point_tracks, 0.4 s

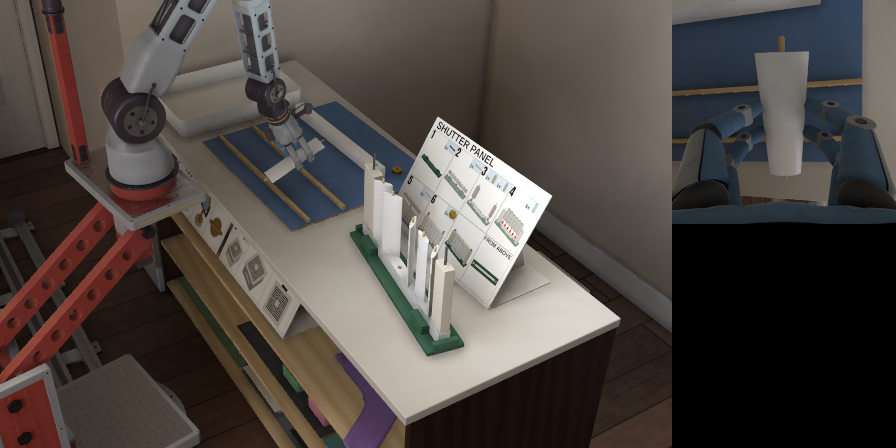R -101 -181 2450, 28 59 76, 51 57 -64, 45, tips 18 -31 146, 18 30 146, -18 30 146, -18 -31 147. Base. Camera 1404, 0 -81 -58
0: (282.2, 124.5, 2.359)
1: (291.1, 148.5, 2.470)
2: (303.0, 161.4, 2.429)
3: (0.018, -0.031, 0.146)
4: (0.018, 0.030, 0.146)
5: (-0.018, 0.030, 0.146)
6: (-0.018, -0.031, 0.147)
base: (0.000, 0.000, 0.000)

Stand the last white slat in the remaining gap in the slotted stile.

0: (298.1, 141.4, 2.281)
1: (314.3, 160.9, 2.390)
2: (324.8, 171.0, 2.359)
3: (0.018, -0.025, 0.145)
4: (0.018, 0.022, 0.144)
5: (-0.018, 0.020, 0.145)
6: (-0.018, -0.021, 0.145)
